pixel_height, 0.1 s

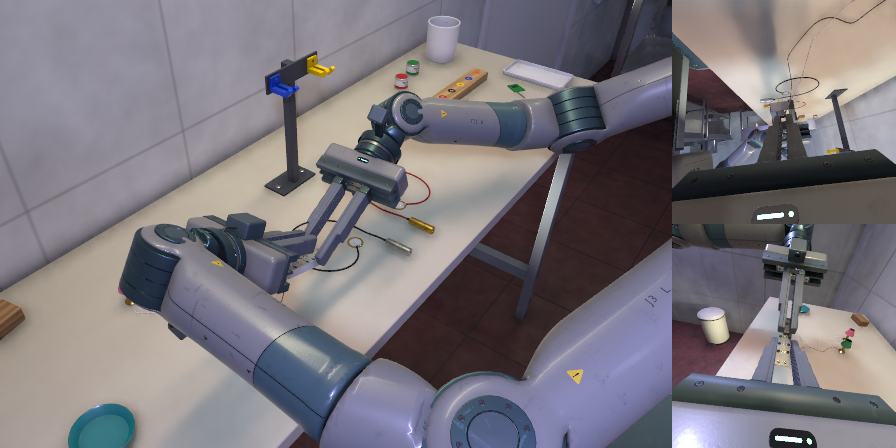R -31 568 635, -51 38 -77, -84 0 55, 24. L -45 536 616, 47 50 72, -84 0 55, 9. Camera 654, 0 63 77, 100 0 0

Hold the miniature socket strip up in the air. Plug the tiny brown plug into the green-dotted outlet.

R312249087500500500476 L302242117500500500491
